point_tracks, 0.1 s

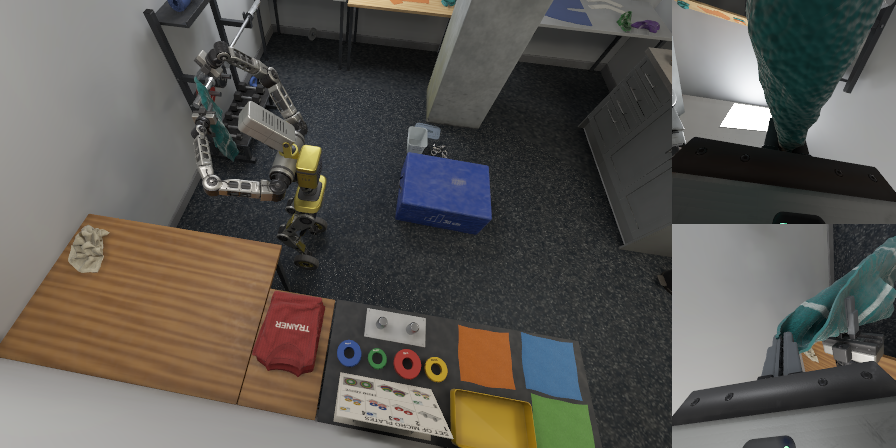R -666 -714 1405, -78 24 58, 61 49 62, 3. L -671 -629 1542, 3 -86 51, -100 -3 -1, 6. Base. Camera 2361, 2 -48 -87
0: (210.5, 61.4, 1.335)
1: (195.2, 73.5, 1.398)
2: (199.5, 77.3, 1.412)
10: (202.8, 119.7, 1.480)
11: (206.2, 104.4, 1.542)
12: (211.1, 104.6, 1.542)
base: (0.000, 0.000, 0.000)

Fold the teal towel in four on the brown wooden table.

0: (210.5, 61.4, 1.335)
1: (195.4, 73.7, 1.398)
2: (199.3, 77.1, 1.411)
10: (202.8, 119.8, 1.480)
11: (206.4, 104.4, 1.542)
12: (211.0, 104.6, 1.542)
base: (0.064, 0.000, 0.000)
